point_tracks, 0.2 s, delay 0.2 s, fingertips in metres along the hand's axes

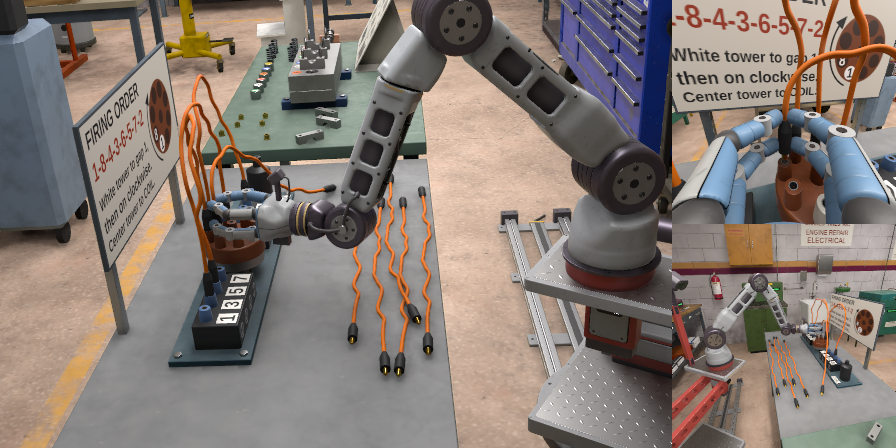R -212 -21 1495, -95 -8 31, 31 -46 83, 3, tips 18 -8 146, 18 11 146, -18 13 146, -18 -12 146. Base. Camera 773, -8 -90 -43
0: (279.0, 216.2, 1.457)
1: (214.7, 214.2, 1.485)
2: (220.3, 208.4, 1.505)
3 thumb: (0.018, -0.008, 0.146)
4 index: (0.018, 0.011, 0.146)
5 middle: (-0.018, 0.013, 0.146)
6 ring: (-0.018, -0.012, 0.146)
base: (0.000, 0.000, 0.000)

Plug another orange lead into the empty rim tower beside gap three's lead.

0: (280.1, 225.9, 1.465)
1: (216.5, 223.3, 1.495)
2: (221.3, 218.2, 1.511)
3 thumb: (0.018, 0.017, 0.131)
4 index: (0.018, -0.024, 0.124)
5 middle: (-0.018, -0.022, 0.125)
6 ring: (-0.018, 0.022, 0.125)
